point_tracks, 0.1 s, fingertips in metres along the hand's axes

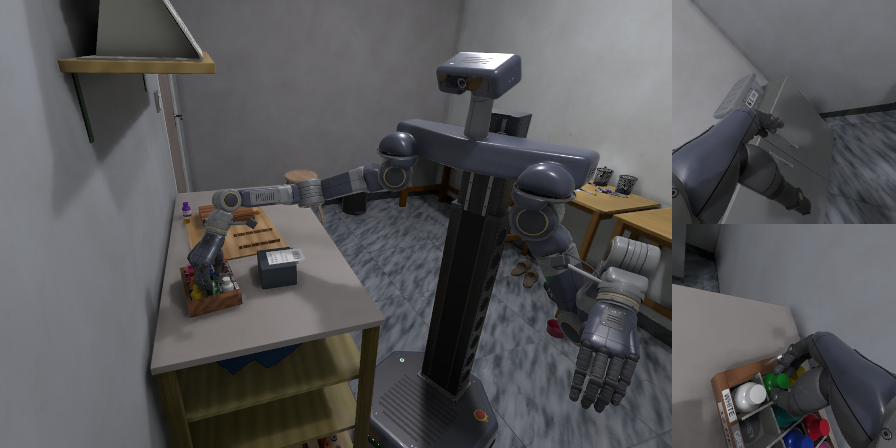R -350 166 1026, -5 90 43, -36 39 -85, 19, tips 14 29 124, 24 62 125, 6 65 125, -10 43 56, -22 42 51. L 428 271 636, -15 95 28, 57 -15 81, 96, tips 15 12 123, 21 -106 124, 4 -106 125, -13 -107 122, -28 -104 102. Base. Camera 680, 3 -90 -44
0: (206.6, 244.5, 0.974)
1: (215.5, 278.1, 1.042)
2: (206.6, 285.3, 1.010)
3 thumb: (0.014, 0.029, 0.124)
4 index: (0.024, 0.062, 0.125)
5 middle: (0.006, 0.065, 0.125)
6 ring: (-0.010, 0.043, 0.056)
7 little: (-0.022, 0.042, 0.051)
10: (603.8, 317.5, 0.602)
11: (580.4, 362.5, 0.682)
12: (578.3, 395.1, 0.589)
13 thumb: (0.015, 0.012, 0.123)
14 index: (0.021, -0.106, 0.124)
15 middle: (0.004, -0.106, 0.125)
16 ring: (-0.013, -0.107, 0.122)
17 little: (-0.028, -0.104, 0.102)
base: (0.000, 0.000, 0.000)

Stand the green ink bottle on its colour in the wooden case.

0: (206.6, 244.4, 0.974)
1: (215.8, 277.7, 1.044)
2: (206.1, 285.5, 1.008)
3 thumb: (0.014, 0.028, 0.124)
4 index: (0.024, 0.066, 0.125)
5 middle: (0.006, 0.066, 0.125)
6 ring: (-0.010, 0.042, 0.058)
7 little: (-0.022, 0.041, 0.052)
10: (603.7, 317.4, 0.602)
11: (580.3, 362.3, 0.682)
12: (578.2, 395.0, 0.589)
